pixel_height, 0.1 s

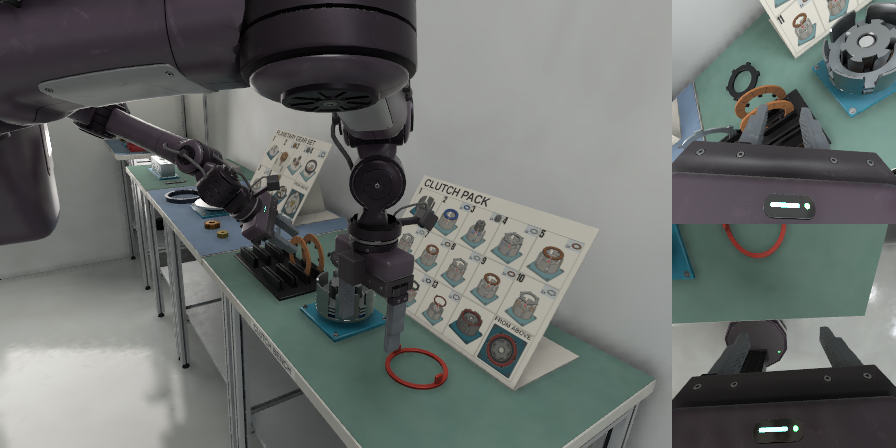R 56 332 528, 0 100 0, 58 0 -82, 88. L -86 360 909, 66 66 36, 0 47 -88, 40. Base. Camera 495, 1 33 94, 100 -3 0

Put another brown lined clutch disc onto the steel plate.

R367323162 L291246113473468481500 B500500500
